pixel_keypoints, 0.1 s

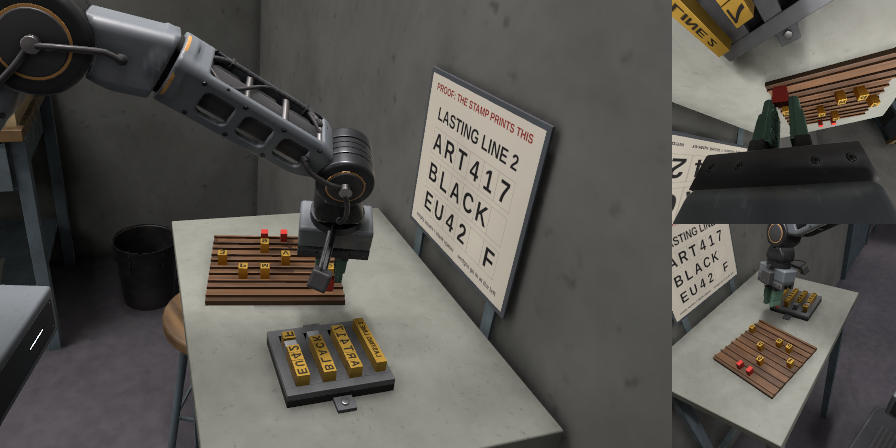R -9 61 817, -10 69 72, -99 -8 -7, 15. Camera 1369, 8 -89 -45

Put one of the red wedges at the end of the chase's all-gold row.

R508494463501579471487579469
